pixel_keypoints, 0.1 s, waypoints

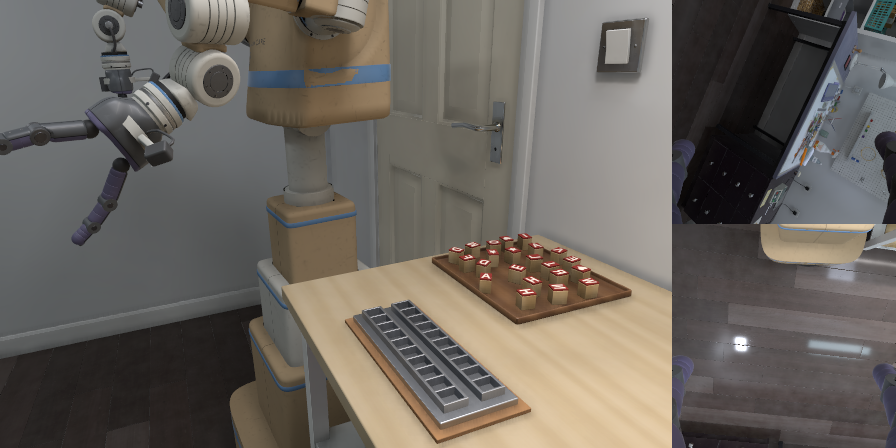R -480 -206 1104, 5 94 33, 42 28 -86, 126, tips 0 -74 146, 0 74 147. L -326 -29 521, -70 66 -27, -23 -57 -79, 126, tips 0 75 146, 0 -74 147. Base. Camera 395, -5 -94 -33

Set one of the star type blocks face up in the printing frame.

R285287500294362500296373500 L374374505269420457339544467i500500500 B500500500
